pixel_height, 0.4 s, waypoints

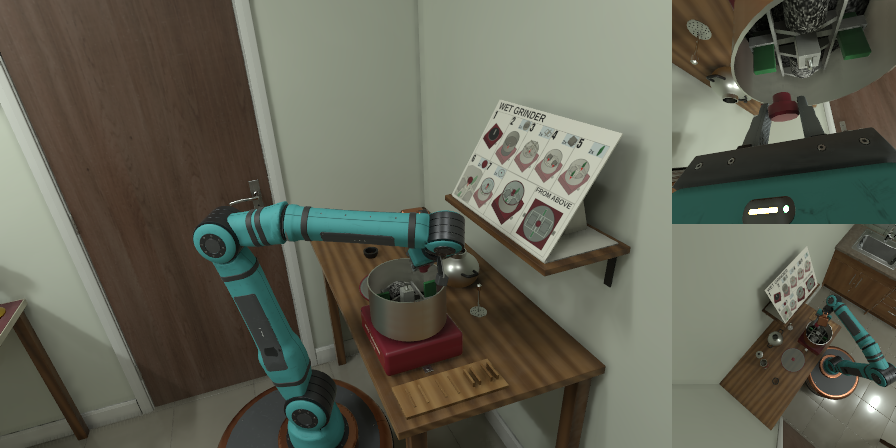R 156 660 1016, -14 76 64, -96 6 -28, 37. Camera 926, -5 45 89, 99 12 0

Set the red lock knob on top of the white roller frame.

R404266261497493506490
